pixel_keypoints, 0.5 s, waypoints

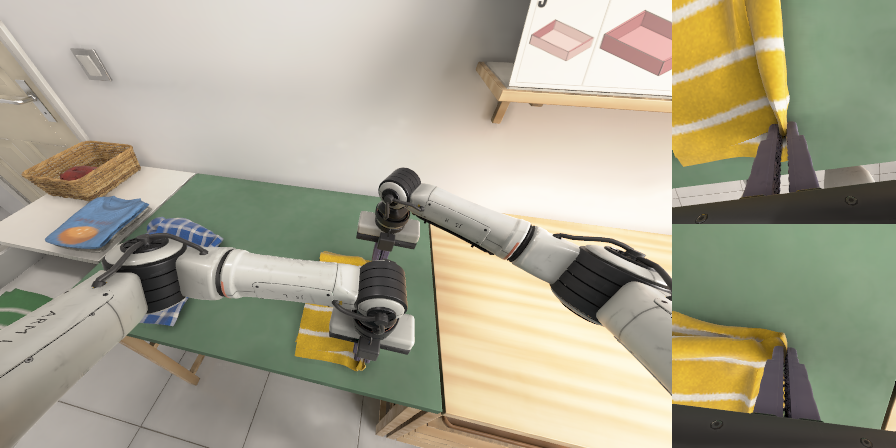R 108 107 645, -4 67 74, 98 18 -12, 3. L 55 265 500, -1 70 72, 98 16 -14, 8. Base. Head 0 45. Camera 1337, 0 -71 -71

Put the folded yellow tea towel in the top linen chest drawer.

R548516501537560498543562499 L531655502529693500519690497 B500500500 E500500
